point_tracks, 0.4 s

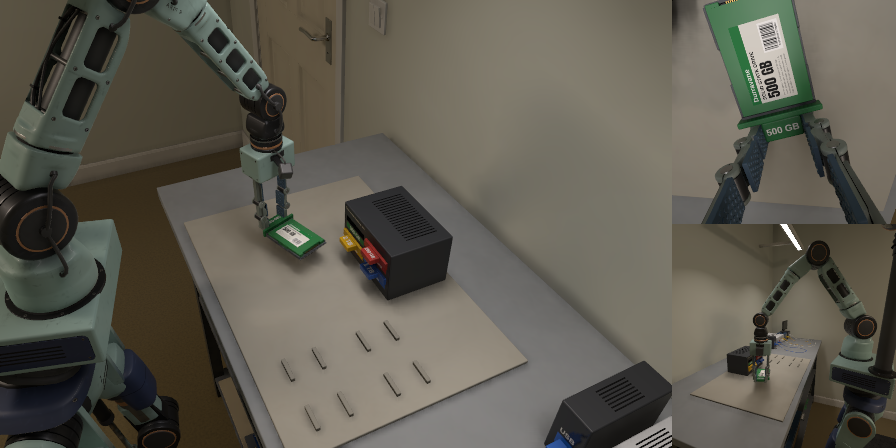R -137 -17 1253, 0 77 64, -70 46 -56, 39. Base. Camera 846, 1 -78 -62
0: (268.0, 169.3, 1.176)
1: (281.9, 209.2, 1.269)
2: (261.5, 221.2, 1.237)
base: (0.000, 0.000, 0.000)

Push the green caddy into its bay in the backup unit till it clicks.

0: (260.1, 176.2, 1.125)
1: (267.7, 216.5, 1.220)
2: (260.2, 231.2, 1.182)
